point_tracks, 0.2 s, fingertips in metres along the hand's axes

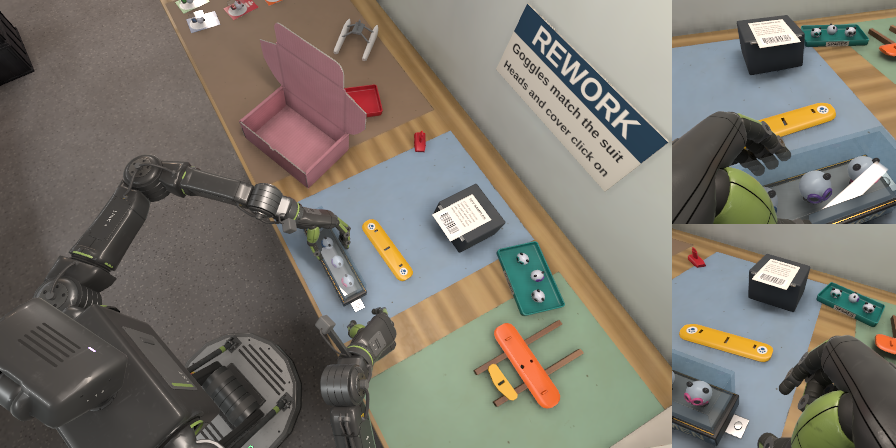R 64 209 895, -17 -3 98, 88 -45 14, 24, tips 15 19 124, 15 74 125, 6 43 74, -10 40 66, -22 39 60. L -9 65 1017, 26 79 55, -89 42 -18, 55, tips 14 -12 125, 21 -81 125, 4 -82 125, -13 -82 121, -27 -101 104. Base. Camera 1044, -1 -39 -92
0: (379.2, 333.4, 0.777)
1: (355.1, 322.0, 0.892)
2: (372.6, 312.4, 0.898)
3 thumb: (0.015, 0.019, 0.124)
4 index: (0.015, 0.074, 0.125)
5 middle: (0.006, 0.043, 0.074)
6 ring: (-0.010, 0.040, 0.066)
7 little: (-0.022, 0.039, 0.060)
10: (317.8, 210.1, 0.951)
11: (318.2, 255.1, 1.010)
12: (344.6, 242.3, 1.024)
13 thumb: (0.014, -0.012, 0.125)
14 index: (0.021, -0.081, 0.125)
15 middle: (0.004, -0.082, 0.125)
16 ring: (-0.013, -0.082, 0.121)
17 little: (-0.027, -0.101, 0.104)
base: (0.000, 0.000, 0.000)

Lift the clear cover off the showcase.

0: (378.3, 333.5, 0.776)
1: (354.5, 322.1, 0.891)
2: (371.9, 312.5, 0.897)
3 thumb: (0.015, 0.019, 0.125)
7 little: (-0.021, 0.039, 0.060)
10: (315.9, 203.1, 0.918)
11: (319.6, 248.9, 0.978)
12: (341.4, 238.2, 0.988)
13 thumb: (0.018, -0.053, 0.112)
14 index: (0.021, -0.056, 0.120)
15 middle: (0.004, -0.067, 0.122)
16 ring: (-0.012, -0.076, 0.121)
17 little: (-0.027, -0.098, 0.106)
